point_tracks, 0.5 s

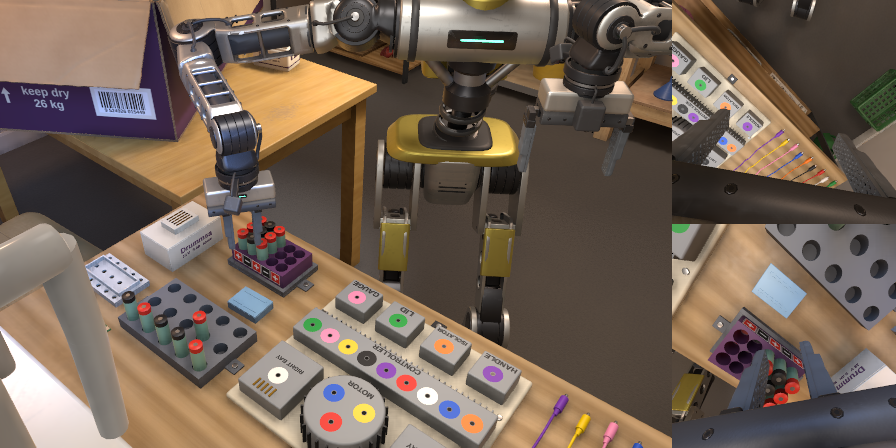R -159 26 1068, -1 79 61, -97 15 -21, 34. L 331 -87 885, -1 79 62, 100 5 -5, 110. Base. Camera 797, 1 -79 -62
0: (237.5, 180.3, 0.995)
1: (258.7, 235.5, 1.074)
2: (227.8, 240.2, 1.062)
10: (586.2, 85.7, 0.811)
11: (610.6, 164.9, 0.882)
12: (518.8, 160.7, 0.888)
base: (0.000, 0.000, 0.000)

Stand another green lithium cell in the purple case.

0: (176.6, 217.8, 0.913)
1: (202.9, 270.5, 1.000)
2: (172.2, 284.0, 0.974)
10: (586.1, 85.9, 0.811)
11: (610.6, 165.0, 0.881)
12: (518.8, 160.9, 0.888)
